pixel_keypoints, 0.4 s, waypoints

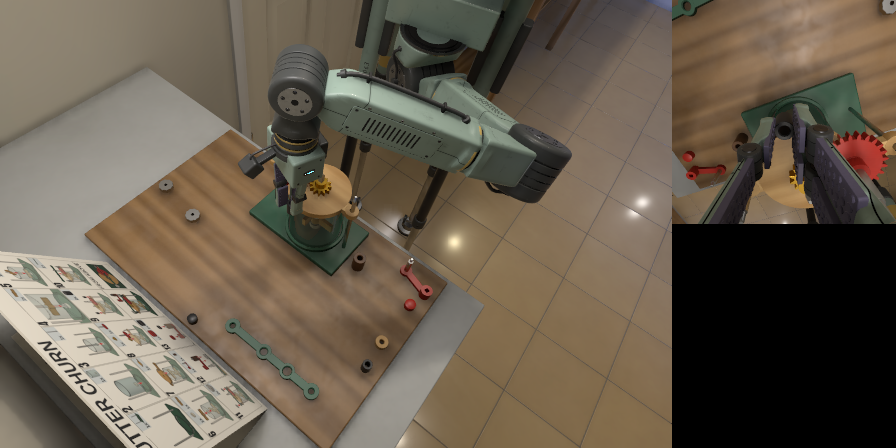R -73 -40 746, -11 54 83, -51 -75 42, 15. Base. Camera 807, 11 -54 -84

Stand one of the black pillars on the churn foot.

R543352472534439478524421475
